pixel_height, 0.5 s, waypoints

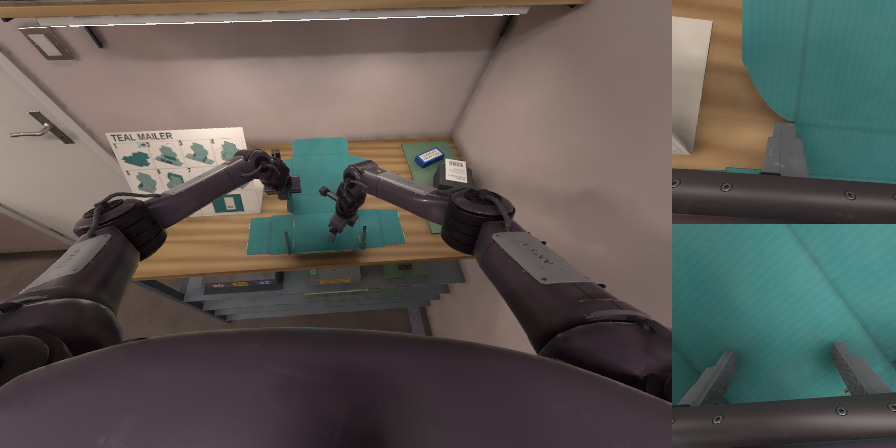R 11 715 432, -15 98 9, 50 0 87, 94. L -172 654 545, -4 88 47, 100 0 8, 0. Base. Head 3 58. Camera 731, 0 85 53, 100 0 0

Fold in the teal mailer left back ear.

R339229002500500500501 L286205084494501500500 B500500500
